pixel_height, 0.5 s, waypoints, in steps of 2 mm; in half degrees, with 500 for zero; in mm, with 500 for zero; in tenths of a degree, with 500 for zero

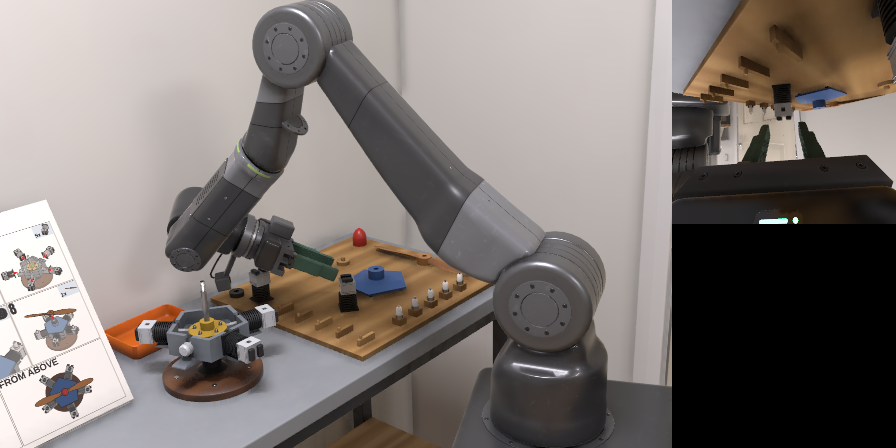R -45 519 1273, 87 47 13, -14 0 99, 40. Base. Camera 1424, -2 33 94, 100 6 0

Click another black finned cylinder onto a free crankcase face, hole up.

R343282437500500500460 B500500500
